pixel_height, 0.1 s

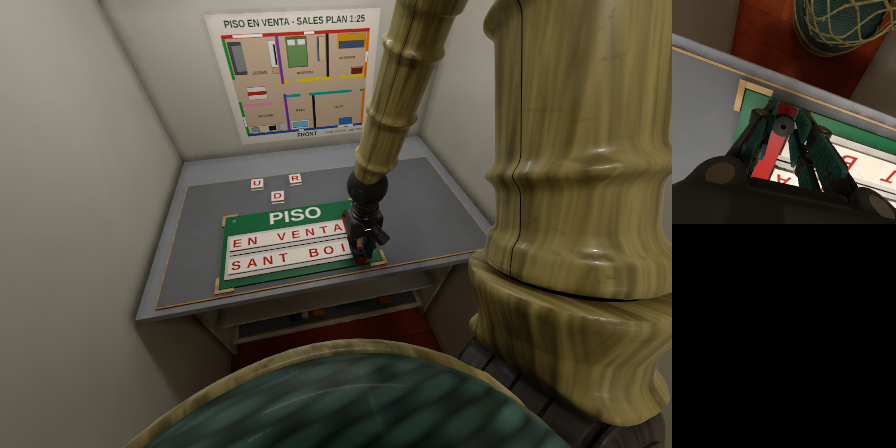R 69 584 430, 1 100 1, -97 1 -26, 25. Head -25 48. Camera 650, 0 74 67, 100 0 0

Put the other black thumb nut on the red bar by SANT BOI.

R360249063499484500494
